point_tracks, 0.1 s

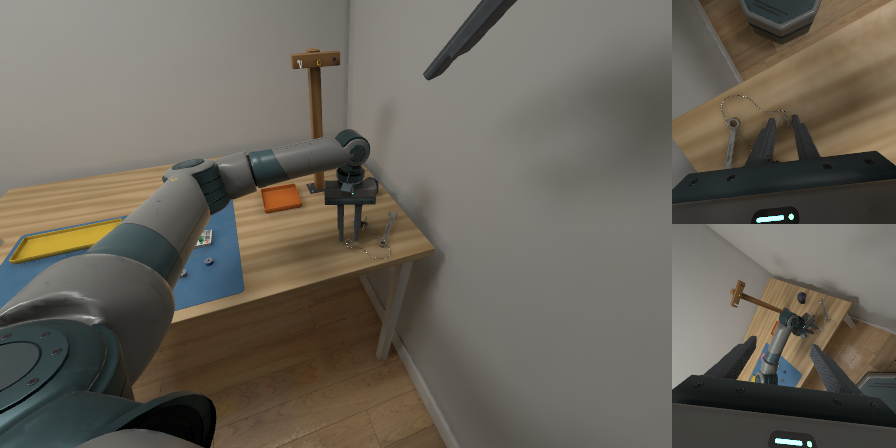R 88 -228 323, -21 12 97, 51 86 0, 100. L 36 34 800, 0 81 58, -100 1 -1, 30. Camera 582, 0 -75 -66
0: (490.0, -107.3, 0.206)
1: (385.4, -21.0, 0.322)
2: (438.6, 69.7, 0.323)
10: (348.7, 198.7, 0.730)
11: (338.8, 235.1, 0.800)
12: (356.3, 234.9, 0.801)

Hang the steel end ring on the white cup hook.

0: (490.1, -107.1, 0.206)
1: (385.5, -21.0, 0.322)
2: (438.7, 69.7, 0.323)
10: (348.5, 199.5, 0.730)
11: (338.5, 235.7, 0.800)
12: (356.0, 235.7, 0.800)
